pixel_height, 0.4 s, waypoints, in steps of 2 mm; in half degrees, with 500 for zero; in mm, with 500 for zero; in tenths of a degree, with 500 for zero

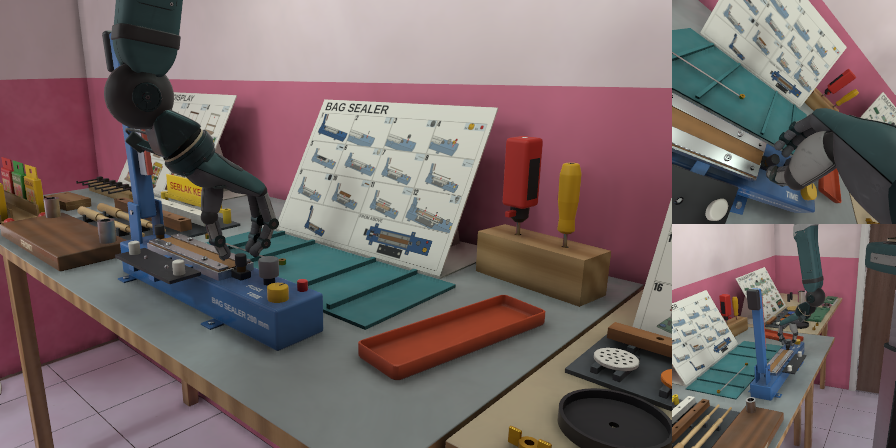R -135 238 758, 0 100 0, 86 -1 51, 25, tips 15 27 124, 24 67 126, 7 67 125. Base. Camera 1138, 0 26 96, 100 1 0

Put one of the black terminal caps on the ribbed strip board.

R239256443500500500501t500500500i500499500m500500500 B500500500
